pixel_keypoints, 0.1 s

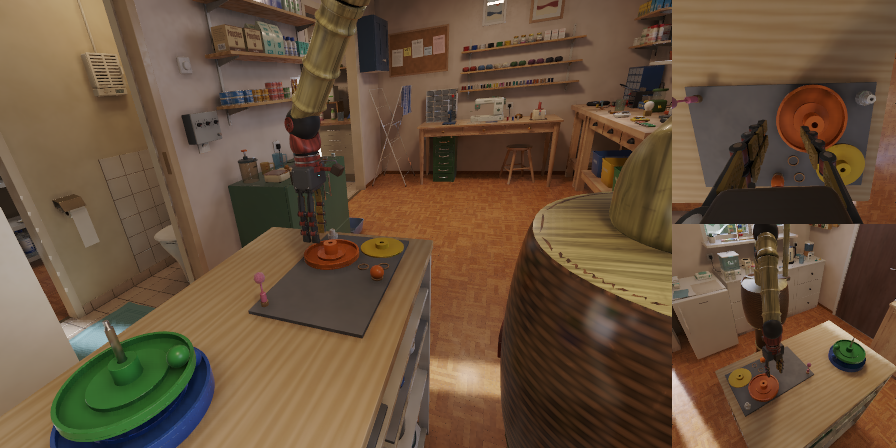R -52 17 876, 9 93 37, 38 -37 85, 53. Base. Camera 458, -10 -92 -37

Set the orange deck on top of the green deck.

R483444548483514548493498545 B500500500
